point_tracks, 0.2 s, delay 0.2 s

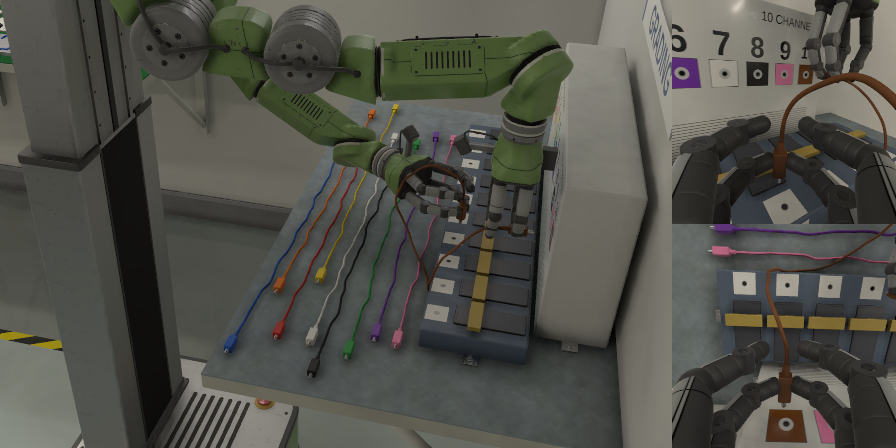R 250 0 1180, -5 83 56, 18 -54 82, 22, tips 19 -19 147, 18 19 147, -18 12 145, -18 -10 144. L 210 -41 1349, 70 42 -58, -72 35 -61, 23, tips 19 20 147, 18 -20 147, -18 -14 146, -18 7 146. Base. Camera 816, 2 -83 -55
0: (516.9, 152.5, 1.113)
1: (502.5, 230.9, 1.163)
2: (502.8, 215.5, 1.197)
3: (0.019, -0.019, 0.147)
4: (0.018, 0.019, 0.147)
5: (-0.018, 0.012, 0.145)
6: (-0.018, -0.010, 0.144)
10: (405.3, 172.2, 1.419)
11: (449.9, 203.1, 1.335)
12: (465.7, 194.8, 1.362)
13: (0.019, 0.020, 0.147)
14: (0.018, -0.020, 0.147)
15: (-0.018, -0.014, 0.146)
16: (-0.018, 0.007, 0.146)
base: (0.000, 0.000, 0.000)

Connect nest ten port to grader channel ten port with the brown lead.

0: (519.5, 152.8, 1.115)
1: (504.0, 231.1, 1.164)
2: (504.0, 215.6, 1.200)
3: (0.019, -0.019, 0.146)
5: (-0.018, -0.039, 0.100)
6: (-0.018, 0.038, 0.103)
10: (403.7, 173.8, 1.418)
11: (448.1, 205.1, 1.335)
12: (464.0, 196.9, 1.361)
13: (0.019, 0.020, 0.146)
15: (-0.018, 0.038, 0.101)
16: (-0.018, -0.044, 0.097)
